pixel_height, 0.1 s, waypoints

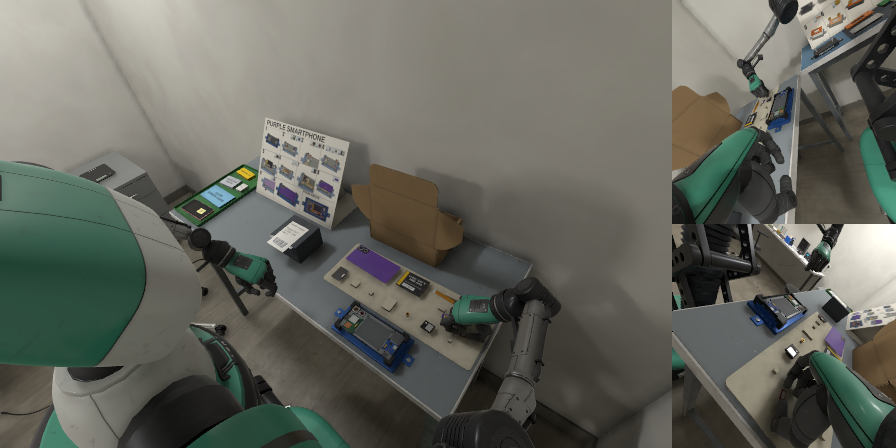R 203 761 383, -3 100 0, -91 -3 42, 9, tips 17 30 107, 18 64 108, 7 43 74, -9 40 65, -21 39 59. L -289 688 496, 13 99 -4, -95 13 27, 8, tips 17 -31 106, 18 -63 107, 6 -44 74, -10 -40 66, -21 -39 60. Base. Camera 760, -9 67 73, 99 14 0

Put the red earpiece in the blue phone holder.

R461335000500499499493t500505500i500495500m500500500r500500499l500500500 L264294072501500500499t500500501i500500500m500500500r500500500l501500500 B500500500
